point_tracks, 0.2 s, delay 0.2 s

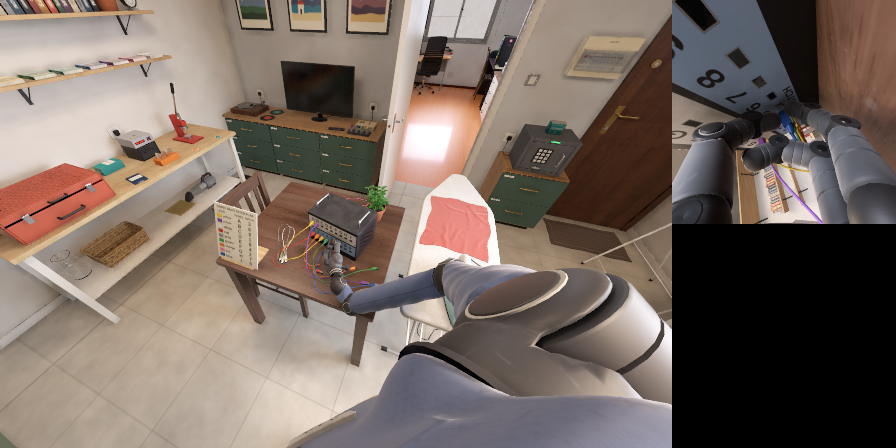R -34 107 1221, -17 -61 77, -53 72 45, 0, tips 0 -15 166, 15 9 176, -15 -25 119. Base. Camera 1735, 0 -72 -69
0: (332.3, 260.7, 1.128)
1: (329.5, 242.4, 1.216)
2: (327.5, 245.0, 1.225)
3: (0.000, -0.015, 0.166)
4: (0.015, 0.009, 0.176)
5: (-0.015, -0.025, 0.119)
base: (0.000, 0.000, 0.000)

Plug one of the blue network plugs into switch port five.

0: (332.3, 260.4, 1.128)
1: (329.4, 241.8, 1.215)
2: (327.4, 244.4, 1.224)
3: (0.000, -0.008, 0.166)
4: (0.015, -0.004, 0.170)
